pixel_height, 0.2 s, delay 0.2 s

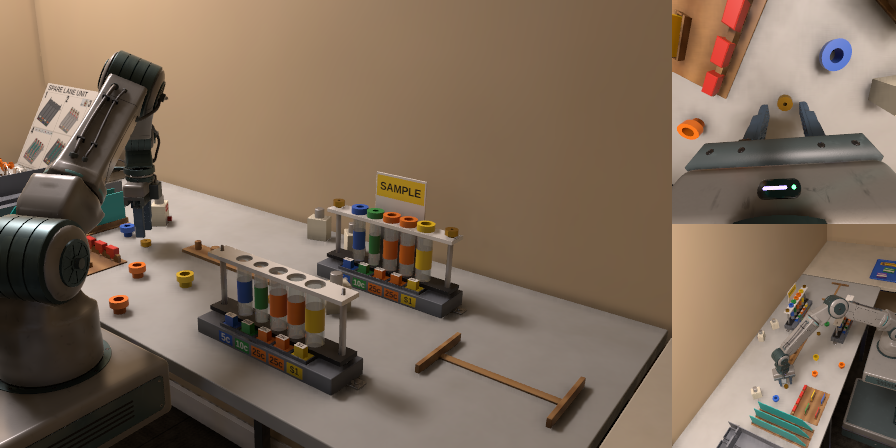R -445 536 1457, -1 100 -1, 2 1 100, 43. Base. Camera 582, 1 33 94, 100 -2 0

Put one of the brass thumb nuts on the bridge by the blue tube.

R145236024 B500500500
